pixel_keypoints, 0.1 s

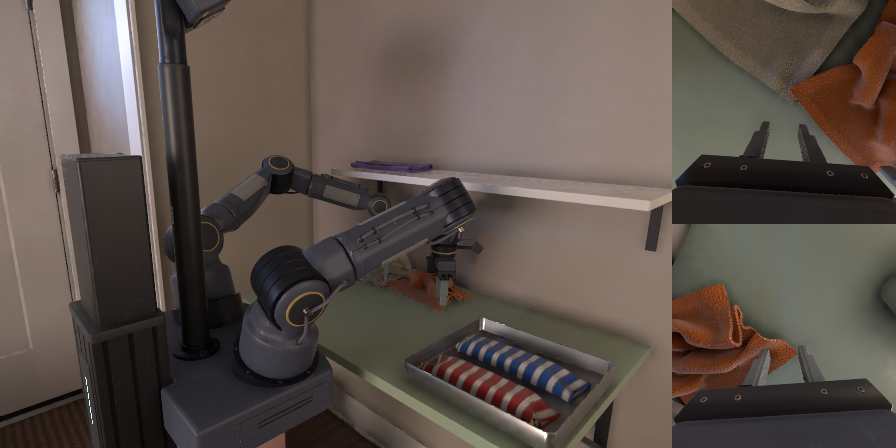R 290 202 1172, 1 98 22, -6 22 -97, 40. L 128 163 1302, 1 98 22, 97 4 -24, 40. Base. Camera 489, -1 -98 -22

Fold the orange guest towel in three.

R605547497601602498605616498 L541521500 B500500500
